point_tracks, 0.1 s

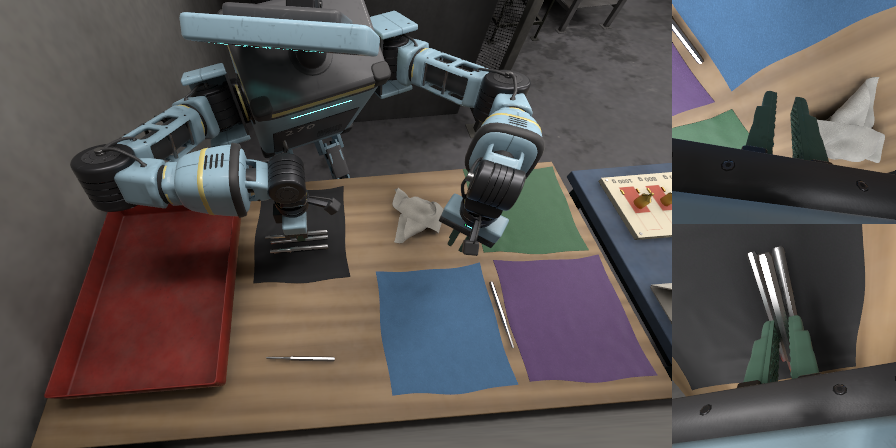R -85 22 767, 3 51 86, 8 86 -51, 11. L 270 42 704, 4 51 86, -81 -48 32, 15. Base. Camera 1597, -4 -51 -86
0: (292.5, 204.4, 0.663)
1: (299.7, 226.5, 0.775)
2: (300.0, 237.8, 0.759)
10: (475.5, 212.8, 0.601)
11: (449.5, 238.1, 0.710)
12: (464.5, 246.1, 0.699)
base: (0.000, 0.000, 0.000)

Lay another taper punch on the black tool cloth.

0: (296.7, 208.0, 0.689)
1: (303.3, 230.7, 0.798)
2: (303.5, 237.7, 0.788)
10: (475.8, 213.1, 0.601)
11: (449.7, 238.4, 0.710)
12: (464.7, 246.3, 0.699)
